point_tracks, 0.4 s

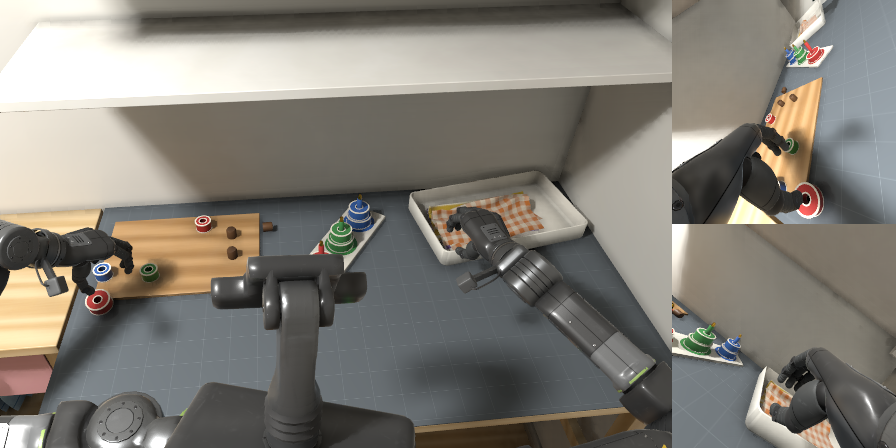R 239 29 1089, -20 20 96, -24 -96 15, 30, tips 15 24 124, 21 69 125, 4 69 125, -13 70 122, -28 72 109. L -430 101 1040, -4 61 79, -70 55 -46, 59, tips 15 -9 124, 24 -83 125, 6 -84 125, -10 -40 66, -21 -39 59. Base. Camera 855, 1 -74 -67
0: (483.9, 226.1, 0.974)
1: (459.7, 250.1, 1.085)
2: (452.8, 225.5, 1.093)
3: (0.015, 0.024, 0.124)
4: (0.021, 0.069, 0.125)
5: (0.004, 0.069, 0.125)
6: (-0.013, 0.070, 0.122)
7: (-0.028, 0.072, 0.109)
10: (86.9, 239.2, 0.944)
11: (87.7, 289.0, 1.021)
12: (125.2, 264.1, 1.058)
13: (0.015, -0.009, 0.124)
14: (0.024, -0.083, 0.125)
15: (0.006, -0.084, 0.125)
16: (-0.010, -0.040, 0.066)
17: (-0.021, -0.039, 0.059)
base: (0.000, 0.000, 0.000)

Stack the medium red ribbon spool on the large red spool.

0: (483.6, 226.3, 0.975)
1: (459.5, 250.3, 1.086)
2: (452.6, 225.8, 1.094)
4: (0.021, 0.070, 0.125)
5: (0.004, 0.070, 0.125)
10: (66.2, 254.2, 0.942)
11: (69.0, 300.3, 1.024)
12: (108.3, 276.1, 1.056)
14: (0.024, -0.084, 0.125)
